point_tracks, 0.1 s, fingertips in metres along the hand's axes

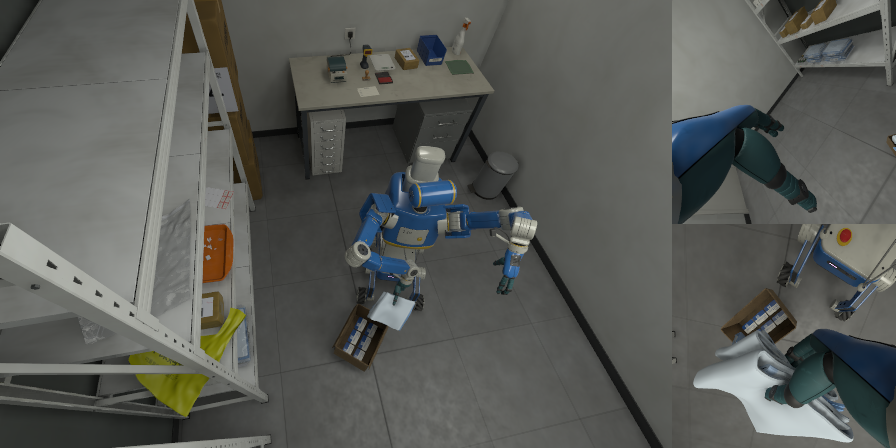R 311 420 1721, -34 93 -11, 12 17 98, 17, tips 16 24 126, 24 55 126, 9 57 128. L 622 204 1236, -4 54 84, 11 -83 54, 96, tips 15 12 123, 21 -106 124, 4 -106 125. Base. Camera 2286, 4 -54 -84
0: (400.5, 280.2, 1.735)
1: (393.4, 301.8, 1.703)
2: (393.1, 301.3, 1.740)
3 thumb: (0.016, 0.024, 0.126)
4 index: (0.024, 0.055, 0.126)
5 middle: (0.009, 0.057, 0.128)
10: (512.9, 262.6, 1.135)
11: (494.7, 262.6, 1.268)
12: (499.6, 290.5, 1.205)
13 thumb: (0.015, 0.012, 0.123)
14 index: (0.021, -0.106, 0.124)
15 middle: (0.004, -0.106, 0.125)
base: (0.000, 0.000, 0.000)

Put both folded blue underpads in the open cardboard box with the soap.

0: (399.6, 281.9, 1.754)
1: (392.6, 303.2, 1.729)
2: (392.4, 302.9, 1.751)
3 thumb: (0.019, 0.066, 0.109)
4 index: (0.019, 0.034, 0.115)
5 middle: (0.005, 0.040, 0.119)
10: (509.9, 265.2, 1.153)
11: (492.3, 264.9, 1.286)
12: (497.0, 292.6, 1.223)
